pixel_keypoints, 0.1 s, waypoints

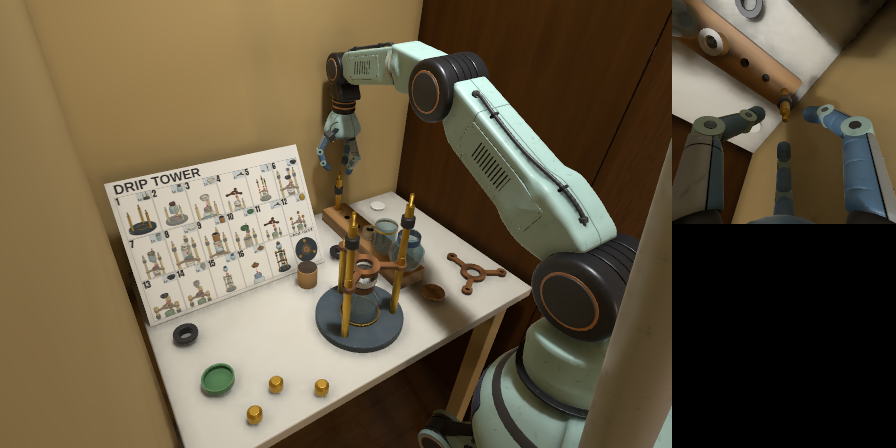R 12 -160 1087, -5 83 56, -63 -46 62, 50, tips 0 -33 147, 28 16 146, -29 17 147. Base. Camera 659, 4 -82 -56

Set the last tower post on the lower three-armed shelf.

R506354507511423509496410504t500505500i496498501m505497500 B500500500
